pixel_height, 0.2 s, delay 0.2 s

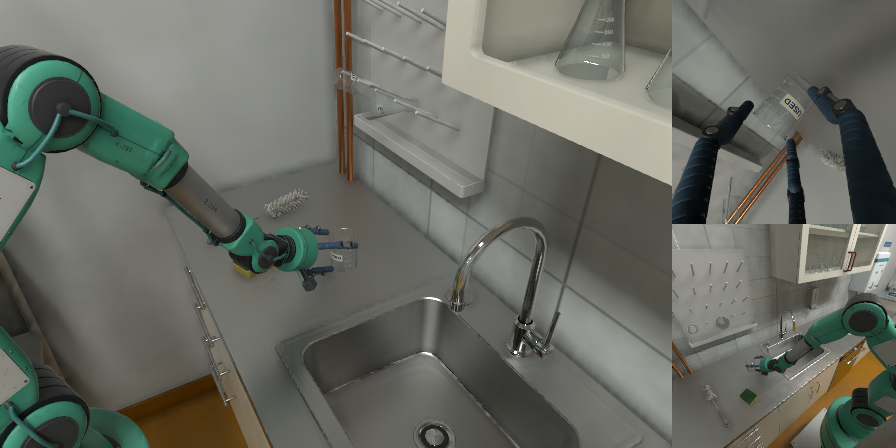R -24 774 1049, 56 50 66, -32 87 -38, 94. Camera 844, -2 55 83, 100 3 0

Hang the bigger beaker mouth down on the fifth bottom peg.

R336248070500500500479
